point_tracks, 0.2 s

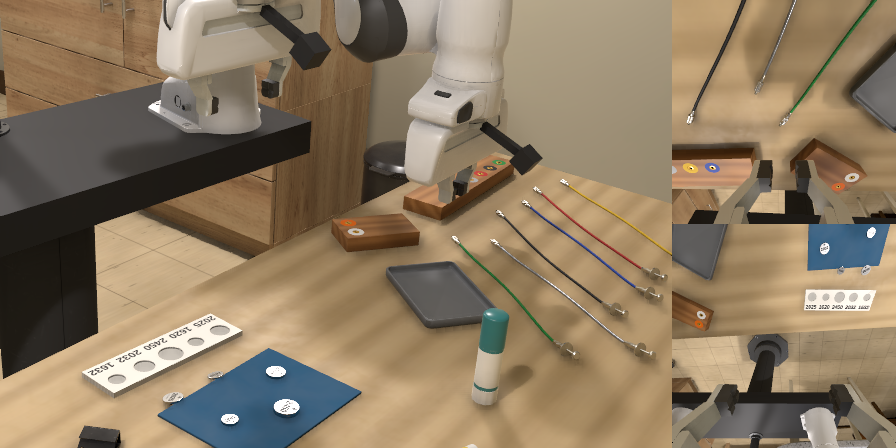R -99 -136 1055, -7 91 41, -65 28 -71, 80. L 153 -45 1306, -6 91 42, -59 30 -75, 20. Camera 560, 7 -91 -41
0: (242.9, -23.4, 1.006)
1: (272.7, 84.2, 1.091)
2: (204.4, 101.8, 1.019)
10: (463.9, 98.8, 1.256)
11: (445.5, 192.1, 1.291)
12: (460.9, 183.6, 1.321)

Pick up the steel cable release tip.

0: (243.1, -23.2, 1.005)
1: (272.8, 84.3, 1.090)
2: (204.4, 102.0, 1.019)
10: (484.0, 102.5, 1.261)
11: (461.4, 194.2, 1.299)
12: (482.2, 188.1, 1.323)
